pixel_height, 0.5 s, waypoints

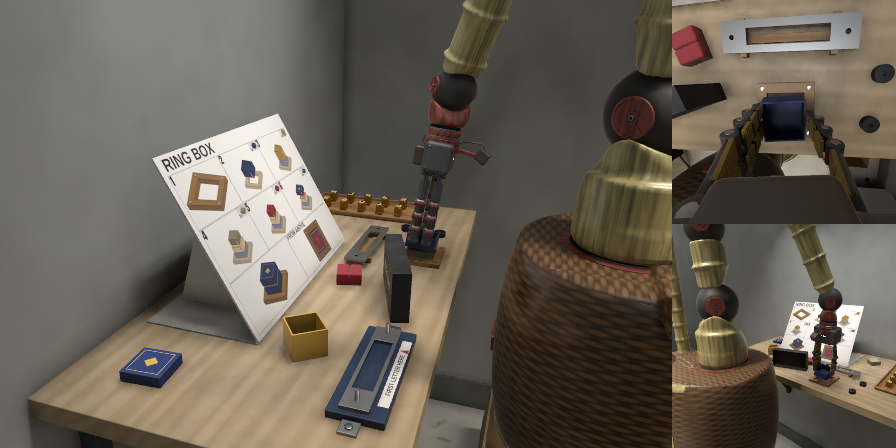R 180 386 1008, -15 99 -9, 30 13 95, 56. Camera 444, 0 35 94, 100 -1 0

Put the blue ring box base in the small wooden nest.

R422231055500500500496
